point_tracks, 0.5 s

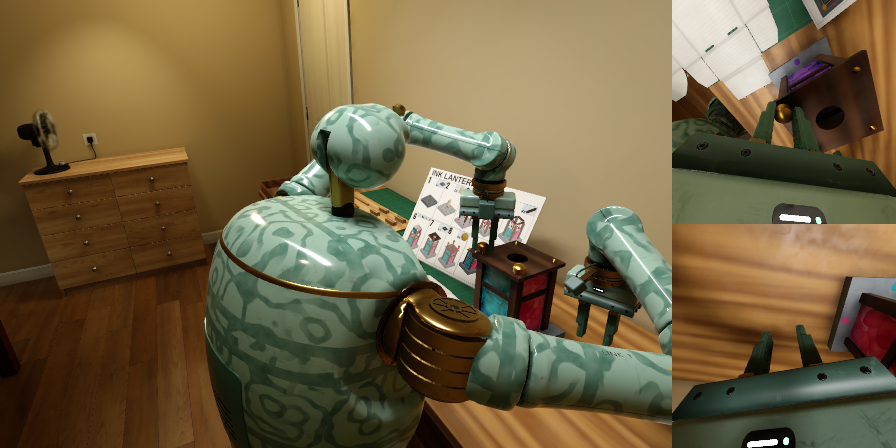R 480 205 782, 7 93 37, -65 -24 72, 33. L 333 45 954, 5 92 39, 94 9 -33, 24. Base. Camera 660, -6 -92 -39
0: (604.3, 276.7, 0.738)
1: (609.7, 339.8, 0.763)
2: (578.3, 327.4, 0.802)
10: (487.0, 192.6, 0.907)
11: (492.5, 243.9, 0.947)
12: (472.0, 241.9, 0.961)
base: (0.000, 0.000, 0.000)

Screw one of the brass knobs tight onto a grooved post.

0: (604.2, 276.6, 0.738)
1: (609.5, 339.7, 0.763)
2: (578.2, 327.3, 0.802)
10: (487.2, 196.8, 0.908)
11: (486.5, 248.1, 0.948)
12: (478.1, 245.6, 0.961)
